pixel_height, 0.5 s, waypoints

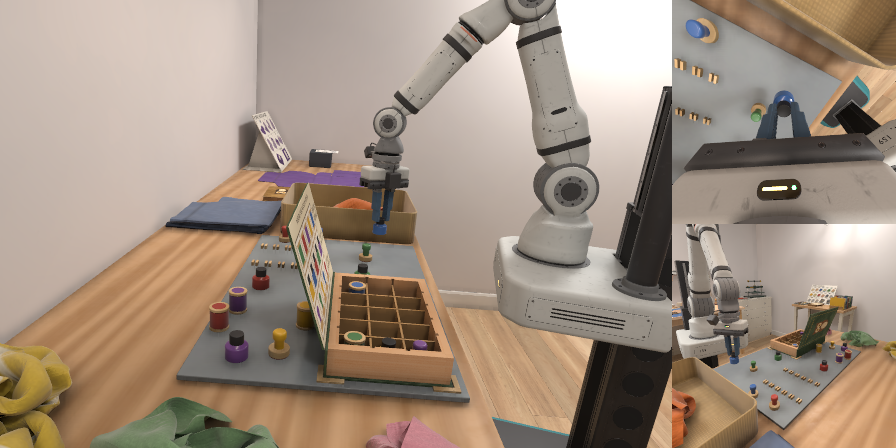R 130 298 1088, 0 100 -1, 88 1 47, 19. Camera 402, 2 29 96, 100 -7 0

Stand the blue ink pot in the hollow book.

R383232118501500499482
